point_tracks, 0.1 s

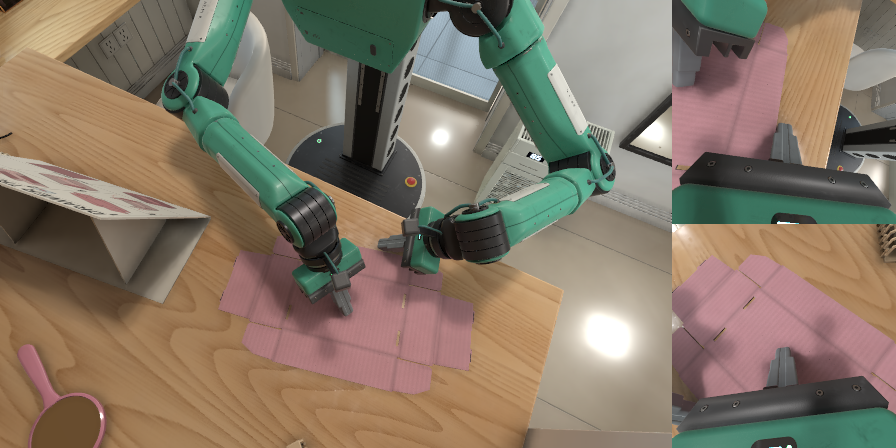R 16 150 698, 29 77 56, -81 52 -29, 0. L 97 41 757, -61 11 78, 23 -92 32, 0. Base. Camera 707, 2 -46 -89
0: (323.5, 258.4, 0.630)
1: (348.4, 302.8, 0.701)
2: (339.6, 309.2, 0.695)
10: (434.2, 238.6, 0.664)
11: (385.5, 239.0, 0.761)
12: (383.5, 248.5, 0.754)
base: (0.000, 0.000, 0.000)

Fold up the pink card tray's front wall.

0: (323.9, 261.8, 0.638)
1: (348.1, 304.6, 0.710)
2: (339.4, 311.0, 0.705)
10: (433.3, 240.7, 0.664)
11: (384.7, 241.3, 0.761)
12: (382.8, 250.8, 0.755)
